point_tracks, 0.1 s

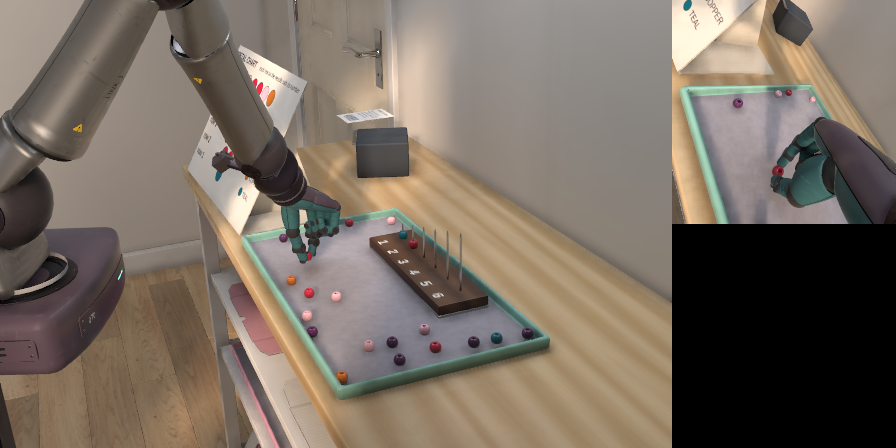R -46 45 1356, 5 92 39, 55 -35 76, 2, tips 14 34 124, 16 59 125, 6 44 69, -10 40 61, -20 39 56. Camera 598, -5 -92 -39
0: (301.6, 181.0, 1.309)
1: (302.6, 253.0, 1.347)
2: (310.6, 247.8, 1.364)
3: (0.014, 0.034, 0.124)
4: (0.016, 0.059, 0.125)
5: (0.006, 0.044, 0.069)
6: (-0.010, 0.040, 0.061)
7: (-0.020, 0.039, 0.056)

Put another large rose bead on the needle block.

0: (332.8, 161.6, 1.300)
1: (333.5, 234.2, 1.340)
2: (340.3, 229.8, 1.355)
3: (0.016, 0.044, 0.121)
4: (0.017, 0.050, 0.122)
5: (0.006, 0.044, 0.067)
6: (-0.010, 0.040, 0.059)
7: (-0.020, 0.040, 0.054)
